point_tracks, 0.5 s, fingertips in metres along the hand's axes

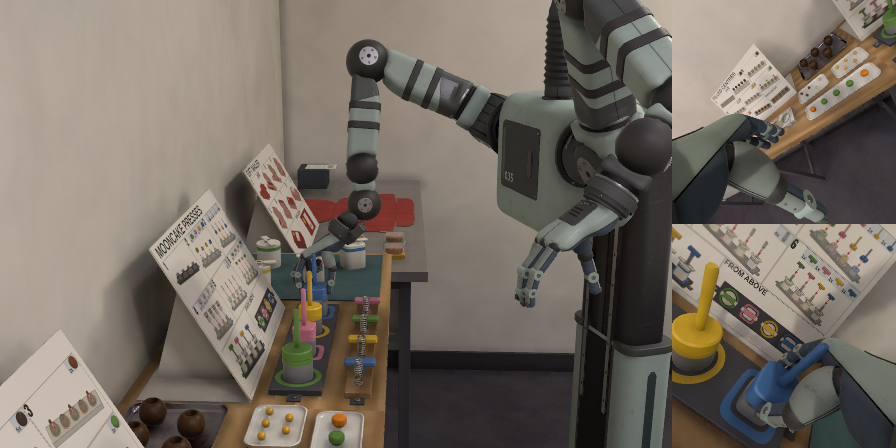R -43 132 1683, -2 100 2, -99 -2 12, 42, tips 12 13 105, 20 66 106, 5 67 105, -8 37 46. L 276 82 1012, 2 96 27, 97 -8 23, 81, tips 13 10 103, 18 -89 104, 3 -89 105, -11 -90 102. Base. Camera 625, -2 -96 -26
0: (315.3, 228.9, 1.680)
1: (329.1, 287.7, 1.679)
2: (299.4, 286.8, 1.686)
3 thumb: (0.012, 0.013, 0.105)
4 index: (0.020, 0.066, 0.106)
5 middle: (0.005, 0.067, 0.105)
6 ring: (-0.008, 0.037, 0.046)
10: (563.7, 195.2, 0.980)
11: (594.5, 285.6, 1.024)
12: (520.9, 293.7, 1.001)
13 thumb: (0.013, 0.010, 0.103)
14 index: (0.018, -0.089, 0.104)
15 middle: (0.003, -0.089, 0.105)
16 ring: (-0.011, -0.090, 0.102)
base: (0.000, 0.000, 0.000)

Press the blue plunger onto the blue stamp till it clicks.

0: (315.5, 231.1, 1.680)
1: (330.2, 289.9, 1.679)
2: (298.8, 289.0, 1.687)
3 thumb: (0.012, 0.011, 0.104)
4 index: (0.020, 0.069, 0.106)
5 middle: (0.006, 0.069, 0.105)
6 ring: (-0.008, 0.036, 0.047)
10: (563.6, 195.5, 0.980)
11: (594.4, 285.8, 1.024)
12: (520.8, 294.0, 1.000)
